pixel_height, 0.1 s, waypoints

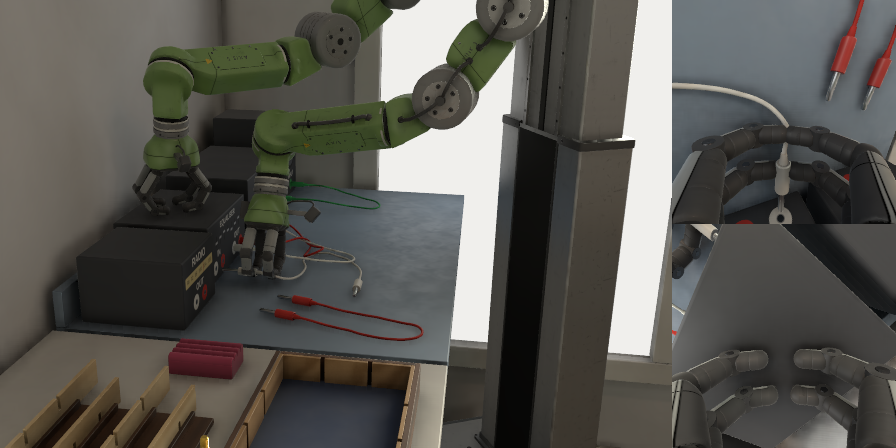R -291 439 1396, -7 99 12, -88 0 -47, 21, tips 18 -21 127, 18 16 127, -18 13 127, -18 -14 127. L -125 533 1307, -9 93 -36, -15 -37 -92, 0, tips 18 6 129, 18 -4 129, -18 -12 128, -18 11 128. Base. Camera 546, 0 31 95, 100 -1 0

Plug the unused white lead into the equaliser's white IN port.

R172215099501500501498t500503502i500501502m500504502r500496502 L250279011500500500501t500484486i500527477m500527480r500473480 B500500500
